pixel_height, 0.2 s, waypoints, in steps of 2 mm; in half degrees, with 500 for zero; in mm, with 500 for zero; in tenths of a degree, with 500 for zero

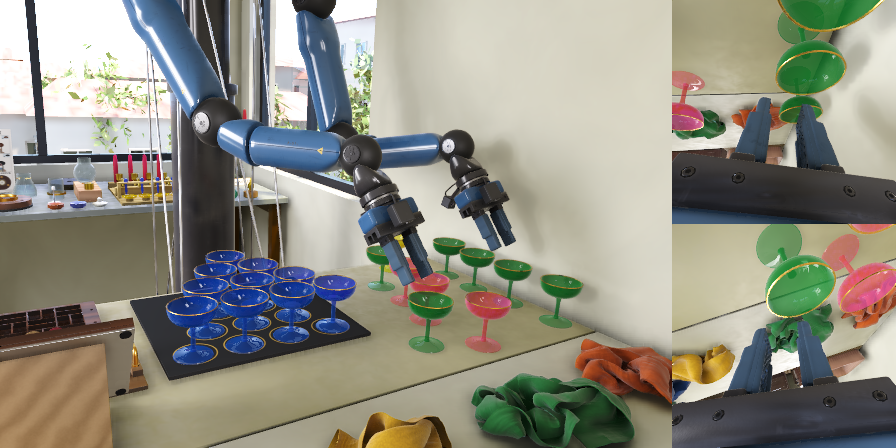R 145 283 833, 44 80 -41, 83 -19 52, 28. L 353 280 1051, 40 81 -44, 88 -19 44, 28. Base. Camera 1070, 1 24 97, 100 -4 0

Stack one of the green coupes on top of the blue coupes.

R414296374499499501500 L500240395499500501500 B500500500
